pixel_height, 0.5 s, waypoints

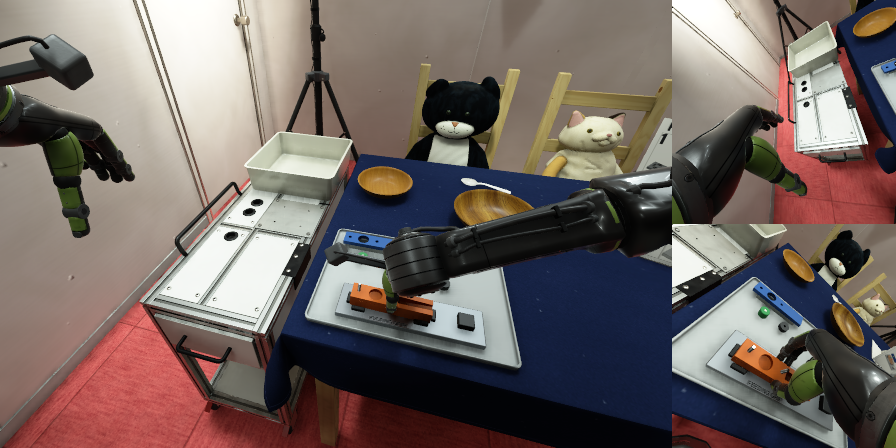R 105 465 354, -1 100 -1, 26 1 97, 29, tips 15 25 124, 24 68 125, 6 68 125, -10 42 56, -22 42 51. L -293 220 322, 0 100 0, 12 0 -99, 96, tips 15 12 123, 21 -106 124, 4 -106 125, -13 -107 122, -28 -104 102. Base. Camera 515, 0 63 77, 100 0 0

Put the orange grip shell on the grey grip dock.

R392297049500500500507t500495500i500504500m500504500r500500500l500500500 L103196295500500500500 B500500500
